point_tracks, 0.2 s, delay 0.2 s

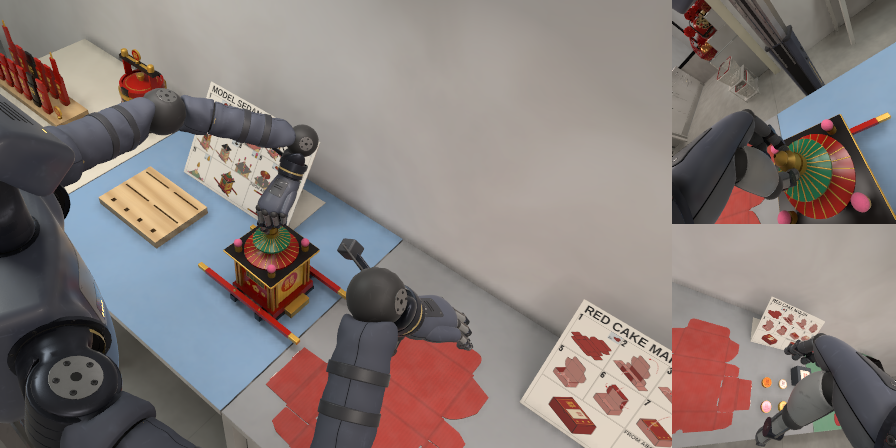R 124 181 942, -6 68 73, 89 -29 34, 96, tips 15 -12 123, 21 106 124, 4 106 125, -13 107 122, -28 104 102. L -155 3 1488, -6 69 72, 53 -59 61, 11, tips 15 -28 124, 15 -64 126, 7 -45 63, -10 -43 56, -22 -42 51. Camera 1353, 6 -68 -73
0: (430.8, 295.2, 0.854)
1: (384.2, 356.9, 0.922)
2: (449.4, 329.3, 0.962)
3: (0.015, -0.012, 0.123)
4: (0.021, 0.106, 0.124)
5: (0.004, 0.106, 0.125)
6: (-0.013, 0.107, 0.122)
7: (-0.028, 0.104, 0.102)
10: (269.2, 187.3, 1.402)
11: (274.0, 220.4, 1.498)
12: (266.2, 228.1, 1.479)
13: (0.015, -0.028, 0.124)
14: (0.015, -0.064, 0.126)
15: (0.007, -0.045, 0.063)
16: (-0.010, -0.043, 0.056)
17: (-0.022, -0.042, 0.051)

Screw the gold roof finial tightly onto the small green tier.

0: (430.7, 295.7, 0.854)
1: (384.0, 357.3, 0.921)
2: (449.2, 329.7, 0.961)
10: (269.7, 187.5, 1.400)
11: (274.1, 222.2, 1.492)
12: (266.6, 225.2, 1.484)
13: (0.016, -0.042, 0.121)
14: (0.017, -0.049, 0.121)
